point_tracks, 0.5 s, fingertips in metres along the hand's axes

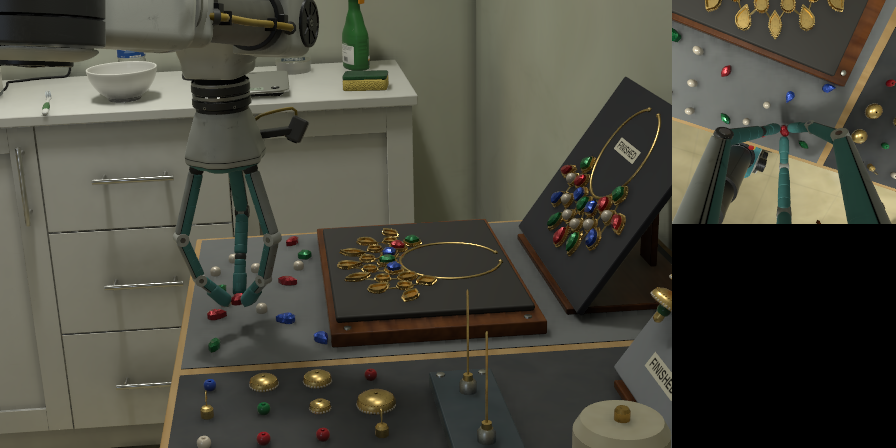R -107 74 1192, 4 95 32, -11 32 -94, 13, tips 0 -13 199, 12 6 200, -11 7 200. Base. Camera 489, -4 -95 -32
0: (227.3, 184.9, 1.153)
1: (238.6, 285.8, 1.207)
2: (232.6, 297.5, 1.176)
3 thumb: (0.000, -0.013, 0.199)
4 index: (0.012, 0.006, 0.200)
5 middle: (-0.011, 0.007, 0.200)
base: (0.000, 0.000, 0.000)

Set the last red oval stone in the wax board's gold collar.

0: (335.9, 148.1, 1.183)
1: (341.5, 250.2, 1.230)
2: (339.7, 256.5, 1.212)
3 thumb: (0.000, -0.010, 0.199)
4 index: (0.009, 0.005, 0.200)
5 middle: (-0.008, 0.005, 0.199)
